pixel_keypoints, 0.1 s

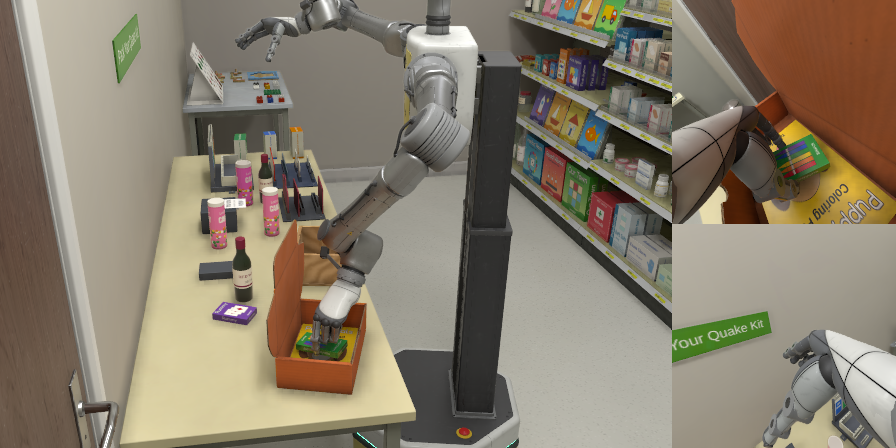R -239 -512 2014, -62 77 -14, -72 -49 49, 104, tips 9 -10 133, 25 112 135, 7 113 135, -11 113 131. L -30 265 1543, -15 87 47, 40 -38 83, 33, tips 13 -15 134, 16 -80 135, 7 -49 68, -11 -47 60. Base. Camera 907, -1 -91 -41

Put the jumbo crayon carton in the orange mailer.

R444193500 L494615502490673498483686507t498484498i501514497m500500500r500501500 B500500500
